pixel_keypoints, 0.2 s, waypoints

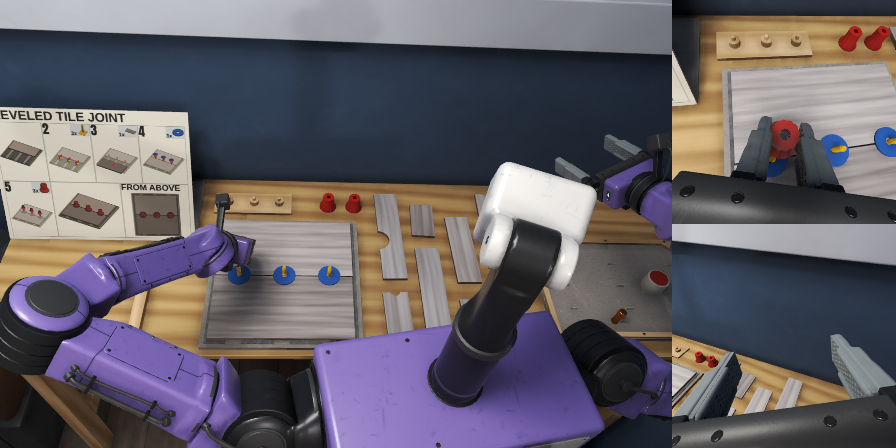R 447 -122 972, -35 -53 77, 90 -41 13, 94. L -198 42 1145, 12 -2 99, 97 23 -11, 27. Base. Camera 1048, 6 -62 -78

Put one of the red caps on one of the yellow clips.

R799445500721415500774378500 L383556502409550503391544502 B500500500
